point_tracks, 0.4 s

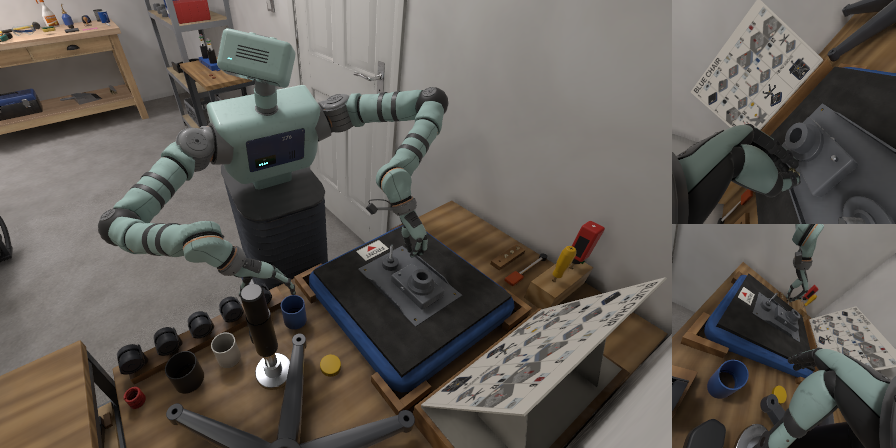R -165 158 834, 3 77 63, 100 -7 3, 81, tips 8 -16 101, 20 101 99, 3 104 102. L 208 74 961, 6 75 65, -61 -49 62, 4, tips 13 -30 104, 21 -45 106, 6 -47 106. Base. Camera 839, -3 -77 -64
0: (256.2, 253.3, 0.758)
1: (243.4, 291.5, 0.832)
2: (286.3, 288.4, 0.836)
3: (0.008, -0.016, 0.101)
4: (0.020, 0.101, 0.099)
5: (0.003, 0.104, 0.102)
10: (415.5, 216.2, 0.883)
11: (408.3, 247.8, 0.968)
12: (414.8, 252.5, 0.954)
13: (0.013, -0.030, 0.104)
14: (0.021, -0.045, 0.106)
15: (0.006, -0.047, 0.106)
base: (0.000, 0.000, 0.000)

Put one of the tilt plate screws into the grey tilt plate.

0: (255.9, 253.3, 0.758)
1: (243.2, 291.5, 0.832)
2: (286.1, 288.3, 0.836)
10: (379.5, 223.9, 0.907)
11: (375.6, 254.7, 0.991)
12: (380.3, 258.8, 0.978)
13: (0.013, -0.034, 0.103)
14: (0.020, -0.043, 0.106)
15: (0.006, -0.045, 0.105)
base: (0.000, 0.000, -0.001)
